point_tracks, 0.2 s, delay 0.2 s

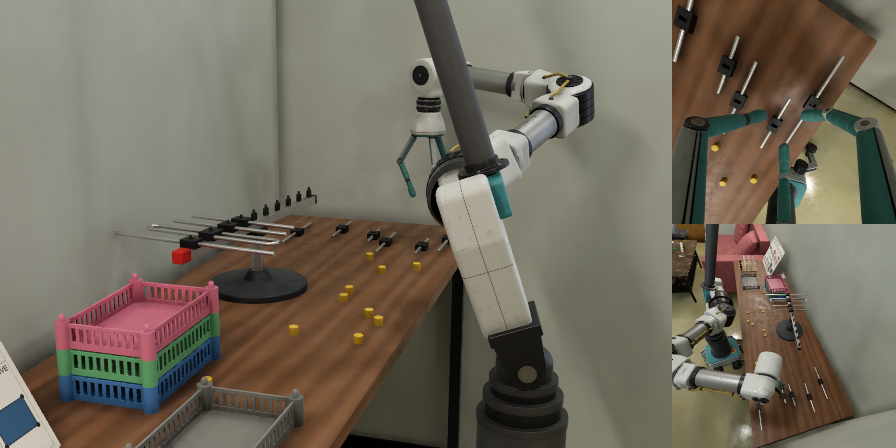R 223 -75 2222, 0 97 24, 95 8 -32, 51, tips 0 -32 200, 27 16 199, -27 16 199. Base. Camera 597, 0 -97 -24
0: (426.5, 144.2, 2.193)
1: (411.3, 191.5, 2.233)
2: (439.3, 193.5, 2.211)
3: (0.000, -0.032, 0.200)
4: (0.027, 0.016, 0.199)
5: (-0.027, 0.016, 0.199)
base: (0.000, 0.000, 0.000)

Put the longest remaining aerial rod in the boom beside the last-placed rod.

0: (447.8, 171.2, 2.223)
1: (432.5, 217.4, 2.264)
2: (460.7, 219.5, 2.241)
3: (0.000, -0.033, 0.199)
4: (0.028, 0.016, 0.199)
